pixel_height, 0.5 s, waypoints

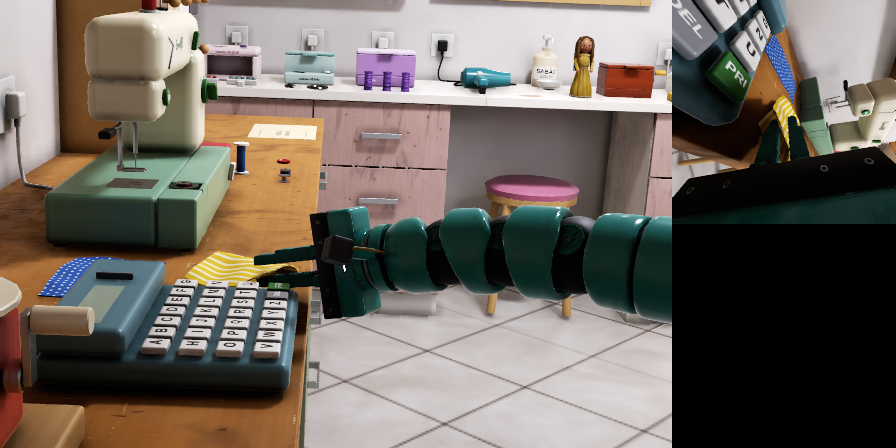R -62 307 1015, -87 25 43, -18 -96 20, 13. Camera 334, 1 24 97, 100 -4 0

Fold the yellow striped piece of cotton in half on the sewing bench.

R288269031
